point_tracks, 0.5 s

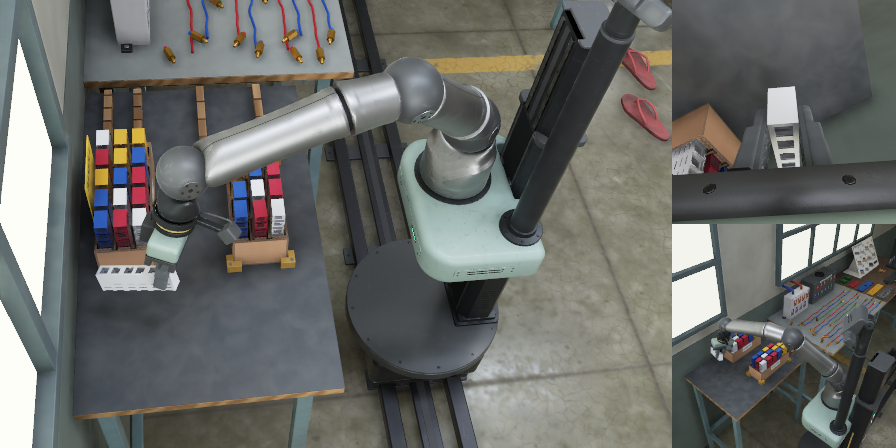R -276 81 1281, -27 69 67, -15 66 -74, 22. Base. Camera 2093, 9 -57 -81
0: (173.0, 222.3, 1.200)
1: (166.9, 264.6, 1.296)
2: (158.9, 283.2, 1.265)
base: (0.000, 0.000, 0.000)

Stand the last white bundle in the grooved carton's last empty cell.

0: (176.6, 145.2, 1.200)
1: (184.4, 205.4, 1.283)
2: (172.7, 216.0, 1.257)
